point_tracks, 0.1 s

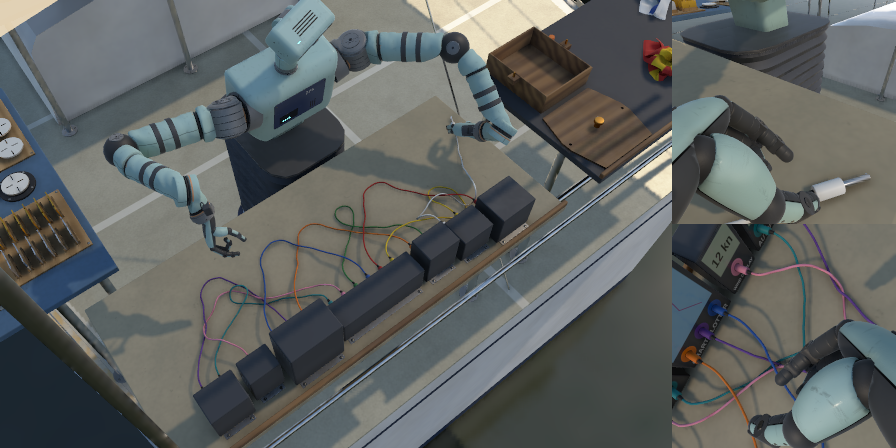R -253 57 1646, 88 29 37, -41 86 31, 18, tips 13 18 105, 13 61 105, 5 36 62. L 394 -318 2077, -5 -21 98, 99 -11 3, 18, tips 12 -18 105, 13 -61 105, 6 -36 62. Base. Camera 1628, -3 -54 -84
0: (193.6, 231.9, 1.602)
1: (240.7, 238.8, 1.641)
2: (235.4, 251.1, 1.652)
3: (0.013, 0.018, 0.105)
4: (0.013, 0.061, 0.105)
5: (0.005, 0.036, 0.062)
10: (464.2, 128.4, 1.960)
11: (460.8, 125.6, 2.078)
12: (449.2, 126.9, 2.077)
13: (0.012, -0.018, 0.105)
14: (0.013, -0.061, 0.105)
15: (0.006, -0.036, 0.062)
base: (0.000, 0.000, 0.000)

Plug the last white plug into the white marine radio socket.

0: (193.6, 231.8, 1.602)
1: (240.7, 238.7, 1.641)
2: (235.4, 251.0, 1.652)
3: (0.012, 0.018, 0.105)
4: (0.012, 0.061, 0.105)
5: (0.005, 0.037, 0.062)
10: (463.8, 128.2, 1.965)
11: (460.2, 125.7, 2.082)
12: (449.2, 126.8, 2.081)
13: (0.012, -0.020, 0.105)
14: (0.013, -0.058, 0.105)
15: (0.005, -0.037, 0.062)
